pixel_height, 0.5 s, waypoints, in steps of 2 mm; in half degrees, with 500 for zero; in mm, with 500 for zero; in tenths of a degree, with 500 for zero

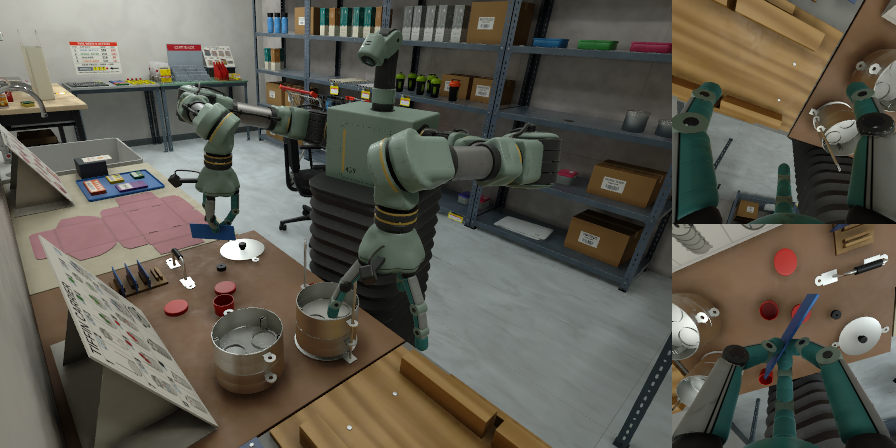R -264 422 844, -10 99 1, 14 0 99, 0, tips 0 -9 146, 6 4 146, -5 4 146. L 92 389 503, 0 100 0, -100 0 -5, 142, tips 0 81 147, 70 -41 147, -71 -41 147. Base. Camera 1499, 2 43 90, 100 -4 0

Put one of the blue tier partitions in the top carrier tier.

R296223566499439501506t500516491i482489487m516489488 L385309555500500500499t500499500i500500500m500500500 B500500500
